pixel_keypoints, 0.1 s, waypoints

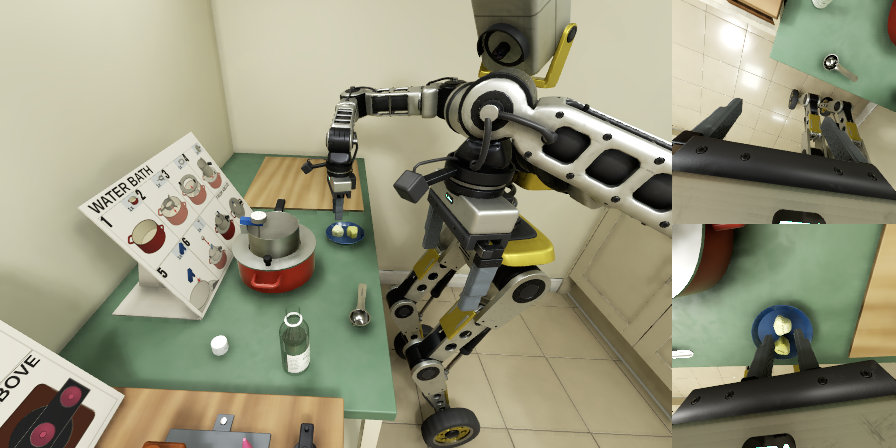R 4 -34 874, -3 84 55, -17 -55 82, 28. L 150 58 412, -3 84 55, -12 -55 83, 110. Base. Camera 530, 3 -84 -55

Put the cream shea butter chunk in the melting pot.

R500438525501499529496489517 L634443500
